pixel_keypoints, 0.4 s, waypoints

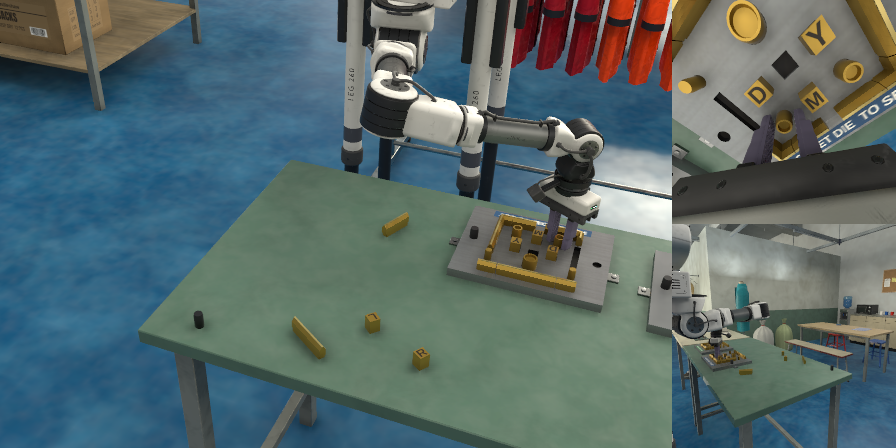R 445 30 1520, -1 82 58, -62 -46 64, 26. Base. Camera 927, 1 -82 -57

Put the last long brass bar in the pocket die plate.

R733438495732524494711505497 B500500500
